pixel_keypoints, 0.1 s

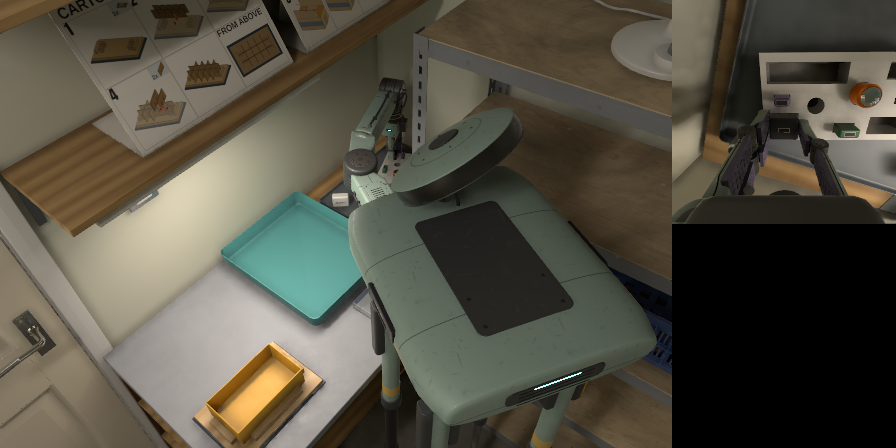R 195 -247 1957, 9 69 72, -35 70 -63, 35. Base. Camera 1300, -9 -70 -71

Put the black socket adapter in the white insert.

R555348500558382502553400499 B500500500
